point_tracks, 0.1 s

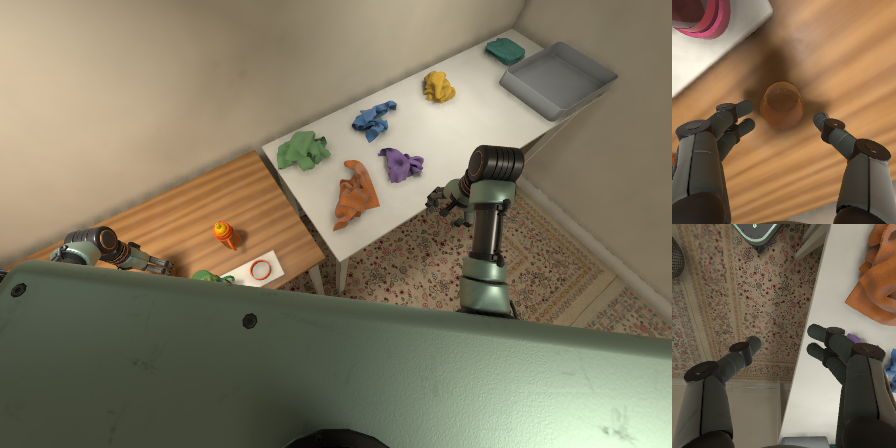R 295 -27 704, -1 36 93, -69 -68 25, 51, tips 0 -35 145, 12 34 146, -12 34 146. L -574 143 820, -1 42 91, -99 -11 4, 66, tips 0 42 145, 12 -41 147, -12 -41 146. Base. Camera 874, 0 -42 -91
0: (464.4, 192.6, 0.592)
1: (453.8, 222.1, 0.695)
2: (433.1, 204.5, 0.713)
3: (0.000, -0.035, 0.145)
4: (0.012, 0.034, 0.146)
5: (-0.012, 0.034, 0.146)
10: (126.6, 256.5, 0.711)
11: (141.0, 266.6, 0.822)
12: (167.0, 269.7, 0.818)
13: (0.000, 0.042, 0.145)
14: (0.012, -0.041, 0.147)
15: (-0.012, -0.041, 0.146)
base: (0.000, 0.000, 0.000)

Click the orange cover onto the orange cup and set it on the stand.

0: (464.4, 192.7, 0.592)
1: (453.9, 222.2, 0.695)
2: (433.0, 204.5, 0.713)
10: (129.5, 258.0, 0.721)
11: (143.6, 267.7, 0.832)
12: (169.3, 270.7, 0.828)
14: (0.012, -0.040, 0.147)
